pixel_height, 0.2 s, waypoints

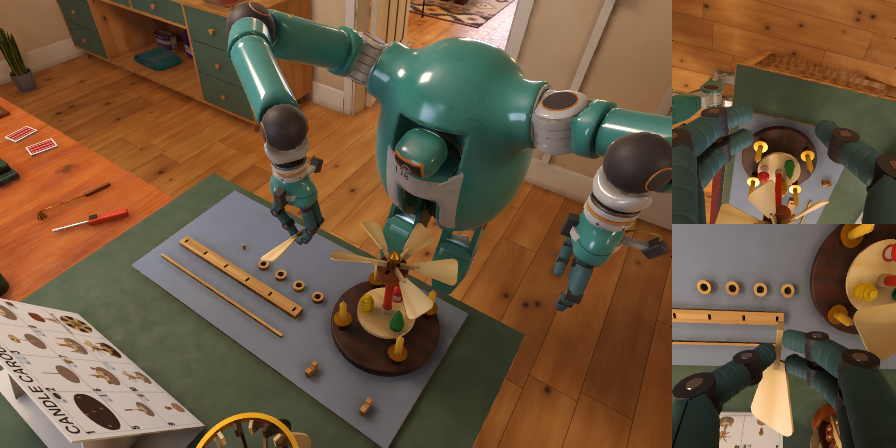R -67 605 602, 5 100 1, 86 -4 -51, 4, tips 0 -14 145, 12 6 146, -12 7 146. L 358 544 426, 0 100 0, -43 0 -90, 50, tips 0 34 145, 12 -33 147, -12 -33 147. Base. Camera 850, 0 69 72, 100 0 0

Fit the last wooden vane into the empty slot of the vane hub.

R320233264499501499496t500506498i500496498m500494497 L564285306500500500501t500500500i500499500m500499500 B500500500
